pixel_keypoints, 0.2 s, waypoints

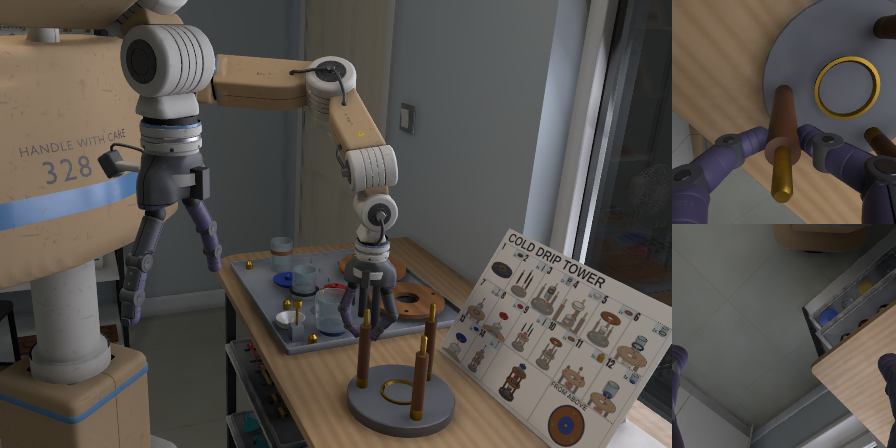R -173 64 678, -5 94 33, 38 -28 88, 126, tips 0 -74 146, 0 74 147. L 55 195 1134, -5 94 33, 95 14 -26, 15, tips 0 15 145, 0 -16 146. Base. Camera 687, 5 -94 -33

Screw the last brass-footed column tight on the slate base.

R337427500296627500378553500 L532568500533660500523656499t500482492i500526487 B500500500
